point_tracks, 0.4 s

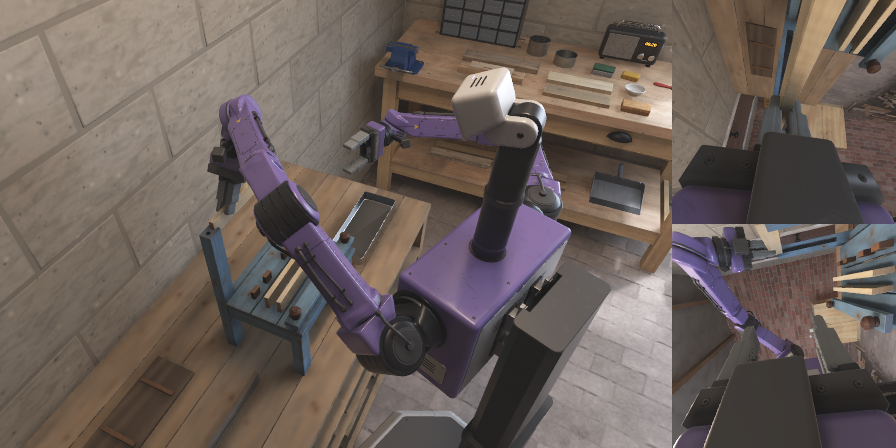R 36 -174 1320, -64 53 -55, 0 72 69, 66. L -249 -37 1139, -21 94 26, 91 29 -30, 11. Base. Camera 1196, 0 -72 -69
0: (376.1, 137.0, 1.387)
1: (349.1, 143.2, 1.290)
2: (348.5, 169.9, 1.350)
10: (233.4, 155.0, 1.107)
11: (230.7, 208.6, 1.134)
12: (219.2, 204.7, 1.143)
base: (0.000, 0.000, 0.000)

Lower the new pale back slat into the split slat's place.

0: (376.1, 137.0, 1.387)
1: (349.1, 143.2, 1.290)
2: (348.4, 169.9, 1.350)
10: (237.5, 179.9, 1.155)
11: (232.9, 230.1, 1.184)
12: (225.7, 227.6, 1.190)
